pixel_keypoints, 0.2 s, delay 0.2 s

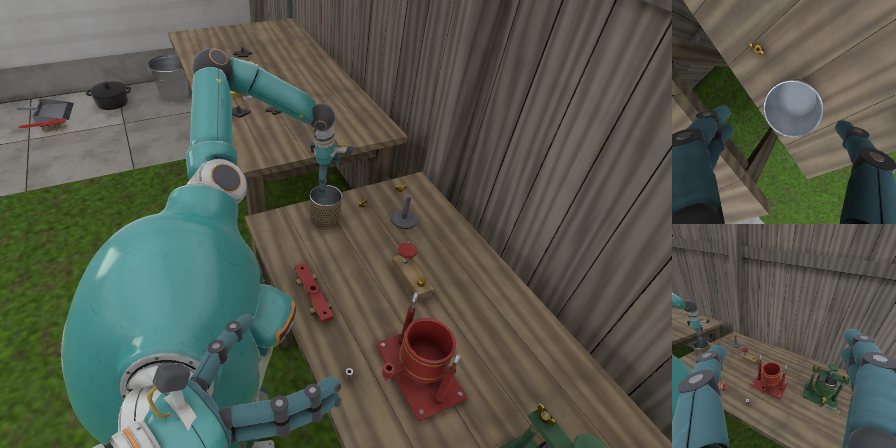R -61 148 502, 71 -39 59, 70 36 -62, 126, tips 0 -75 146, 12 74 147, -12 74 147. L -24 -148 1398, 6 59 81, -22 80 -56, 117, tips 0 68 146, 12 -66 147, -12 -66 147. Base. Camera 1794, 5 -72 -70

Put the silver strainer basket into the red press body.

R346802500 L494392525487459509497422518t500495501i500504500m500504500 B500500500
